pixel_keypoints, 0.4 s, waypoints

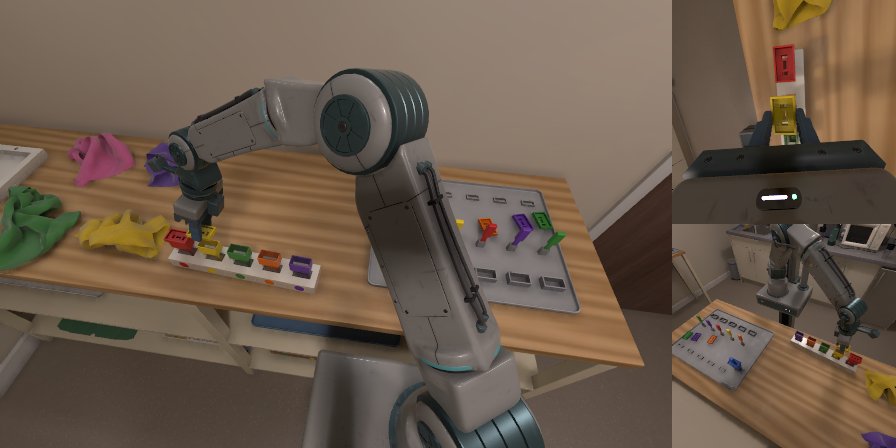R -300 12 704, -26 65 71, 20 -68 70, 33. Base. Camera 1574, 0 -61 -79

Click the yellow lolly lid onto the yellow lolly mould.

R365458523364524527373503515 B500500500
